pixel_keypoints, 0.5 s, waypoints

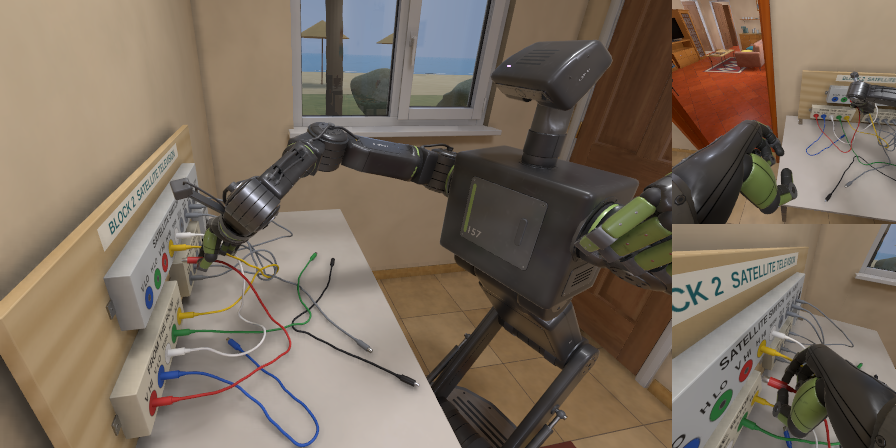R -260 78 654, -50 81 29, -24 -45 86, 1, tips 18 35 106, 19 57 108, 6 45 63, -10 43 56, -22 42 50. L 254 20 341, -36 51 79, 82 -24 52, 10, tips 17 -29 107, 18 -65 108, 6 -44 74, -10 -40 66, -21 -39 60. Base. Camera 574, 3 -89 -45

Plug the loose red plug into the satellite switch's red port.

R378488498353566502354559495t501510495i502490494m500500499r500500499l501499501 L882415501754523497744532504t500500500i500500500m500500500r500500499l500500500 B500500500
